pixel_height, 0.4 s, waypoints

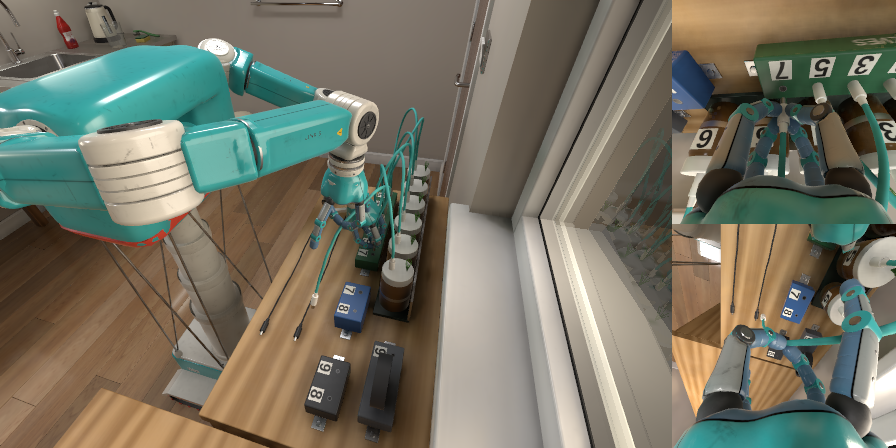R -3 425 486, -7 100 -1, 73 5 -68, 0, tips 0 -6 113, 75 0 122, 0 8 113, -75 0 122. L 76 592 607, 31 94 -11, -37 23 90, 6, tips 0 11 122, 12 0 123, 0 -9 122, -8 0 122. Base. Camera 672, -2 66 75, 100 4 0

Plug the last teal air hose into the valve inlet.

R341224246500500500499t500509493i500500500m500485489r500500500 L373244069501500505494t501479486i471500478m500529477r527500478 B500500500
